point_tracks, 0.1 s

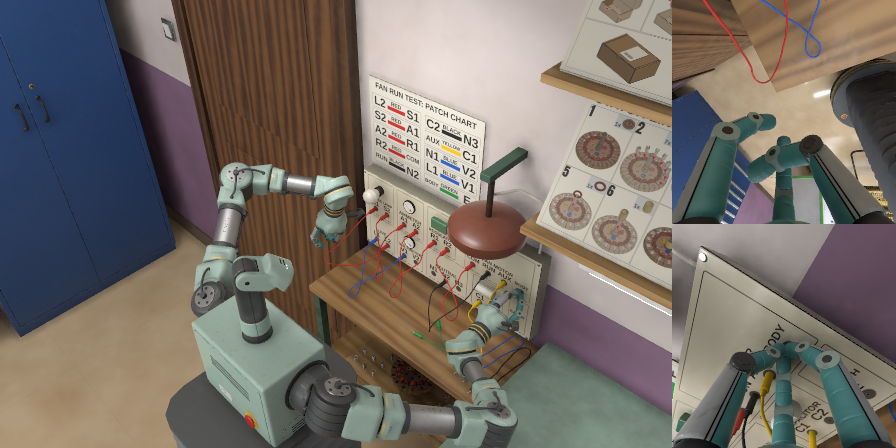R 494 194 1817, 70 -58 41, 17 70 69, 0, tips 0 -6 147, 7 5 147, -7 4 148. L -25 59 2034, -12 65 75, 74 56 -36, 28, tips 0 -28 102, 17 -9 146, -16 -10 146. Base. Camera 1551, -7 -77 -63
0: (488.5, 321.5, 1.768)
1: (515.1, 291.2, 1.811)
2: (515.0, 295.8, 1.824)
3: (0.000, -0.006, 0.147)
4: (0.007, 0.005, 0.147)
5: (-0.007, 0.004, 0.148)
10: (331.4, 216.4, 1.944)
11: (332.7, 246.5, 2.025)
12: (321.1, 237.6, 2.042)
13: (0.000, -0.028, 0.102)
14: (0.017, -0.009, 0.146)
15: (-0.016, -0.010, 0.146)
base: (0.000, 0.000, 0.000)

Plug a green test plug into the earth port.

0: (487.7, 322.0, 1.766)
1: (514.4, 291.7, 1.809)
2: (514.3, 296.3, 1.823)
3: (0.000, -0.005, 0.145)
4: (0.005, 0.003, 0.145)
5: (-0.003, 0.003, 0.145)
10: (332.5, 217.3, 1.943)
11: (333.9, 247.5, 2.024)
12: (322.3, 238.6, 2.041)
14: (0.018, -0.010, 0.147)
